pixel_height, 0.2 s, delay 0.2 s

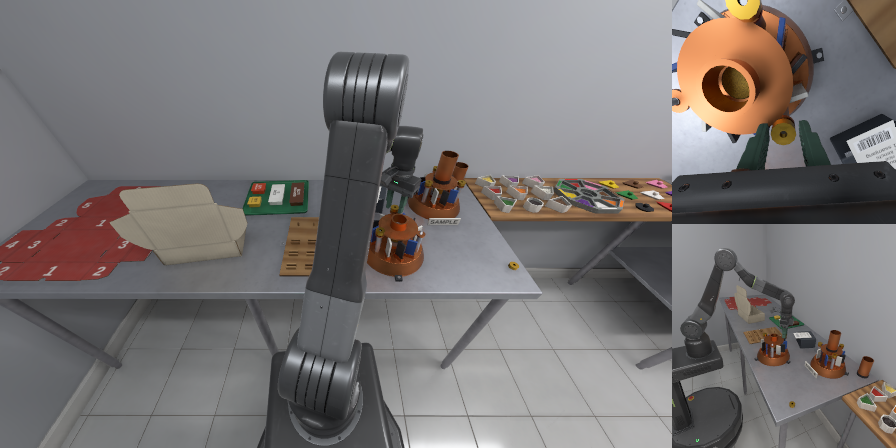R 195 504 638, 0 100 0, -77 0 64, 34. Base. Head -6 42. Camera 646, 0 67 74, 100 0 0

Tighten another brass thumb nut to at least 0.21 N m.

R394206142500499501490
